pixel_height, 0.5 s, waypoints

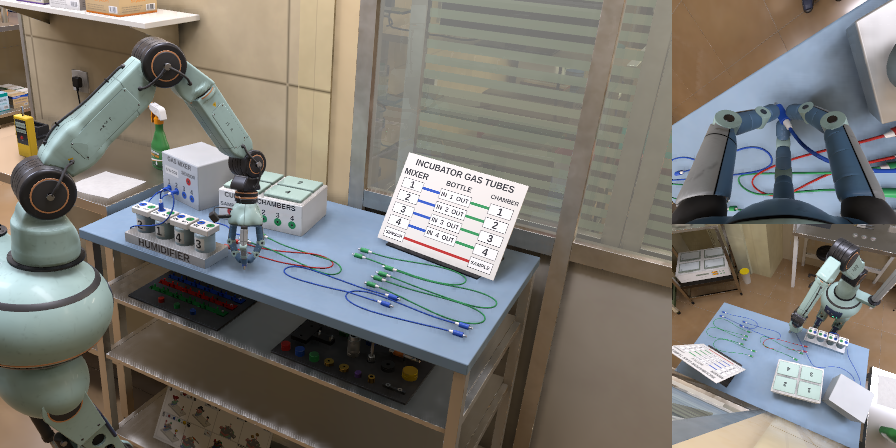R -197 856 1620, 0 97 -26, -2 26 97, 10, tips 0 -15 145, 11 5 146, -11 5 146. Base. Camera 897, 2 42 91, 100 -5 0

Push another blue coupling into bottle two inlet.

R244256044500500500490t500508497i484494491m516493491
